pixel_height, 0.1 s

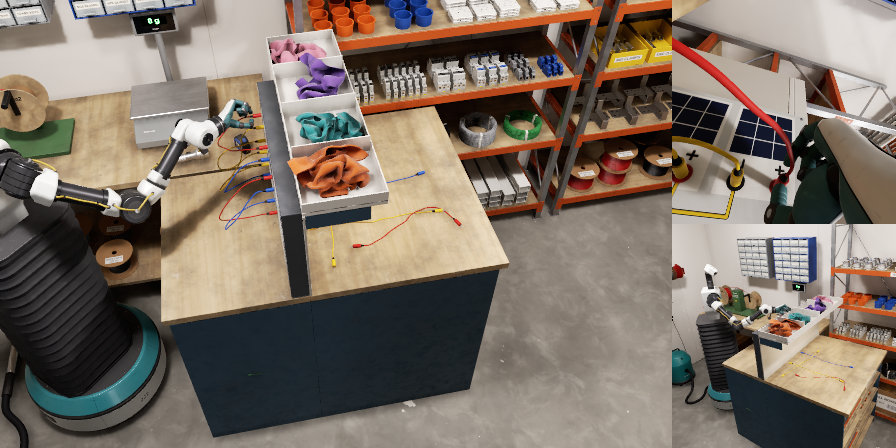R -317 1348 1751, 92 30 26, -19 -26 95, 11, tips 19 28 106, 18 65 108, 6 43 68, -10 41 60, -22 40 54. Base. Camera 1691, -2 73 68, 100 3 0

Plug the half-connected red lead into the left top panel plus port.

R253115344502504489499t499501500i499499500m500500504r500499505l501499504 B500500500
